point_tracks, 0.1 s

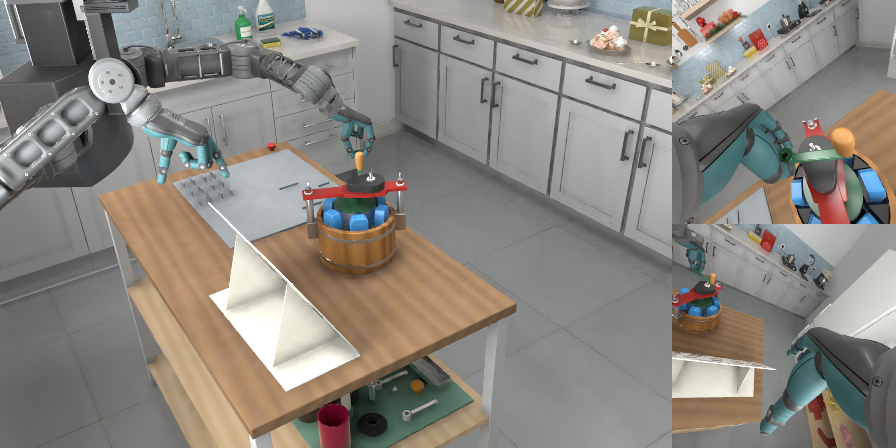R -262 -90 1239, 5 86 51, 99 -9 5, 72, tips 15 -12 123, 16 105 124, 7 44 75, -10 40 66. L 61 -189 1765, 9 89 44, -92 24 -31, 17, tips 15 -28 124, 23 -60 125, 6 -60 124, -10 -43 55. Base. Camera 1035, -6 -86 -51
0: (181.8, 112.9, 1.178)
1: (167.7, 176.4, 1.237)
2: (217.7, 172.0, 1.242)
3: (0.015, -0.012, 0.123)
4: (0.016, 0.105, 0.124)
5: (0.007, 0.044, 0.075)
6: (-0.010, 0.040, 0.066)
10: (355.0, 106.9, 1.712)
11: (351.9, 152.6, 1.760)
12: (364.6, 149.7, 1.771)
13: (0.015, -0.028, 0.124)
14: (0.023, -0.060, 0.125)
15: (0.006, -0.060, 0.124)
16: (-0.010, -0.043, 0.055)
base: (0.000, 0.000, 0.000)

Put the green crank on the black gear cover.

0: (181.8, 113.0, 1.178)
1: (167.8, 176.6, 1.237)
2: (217.7, 172.1, 1.242)
5: (0.007, 0.044, 0.074)
6: (-0.010, 0.041, 0.065)
10: (363.6, 110.3, 1.689)
11: (363.8, 156.1, 1.738)
12: (371.1, 153.9, 1.746)
13: (0.016, -0.047, 0.118)
14: (0.022, -0.050, 0.122)
15: (0.006, -0.053, 0.121)
16: (-0.010, -0.042, 0.056)
